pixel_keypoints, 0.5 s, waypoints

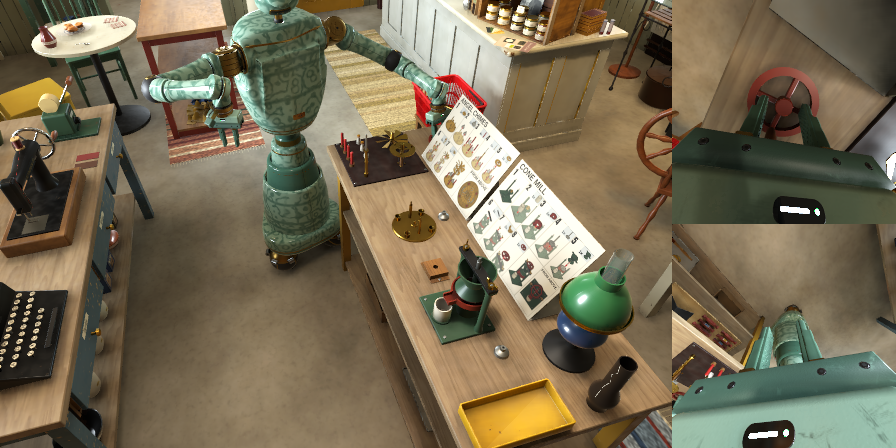R -370 -287 1618, 4 71 70, -99 -5 11, 34. L 459 -389 2034, 16 83 54, -83 41 -38, 44. Base. Camera 1174, -4 -72 -69

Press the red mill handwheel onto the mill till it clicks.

R388333500402378500388377500 L601328499599369503603366495 B500500500
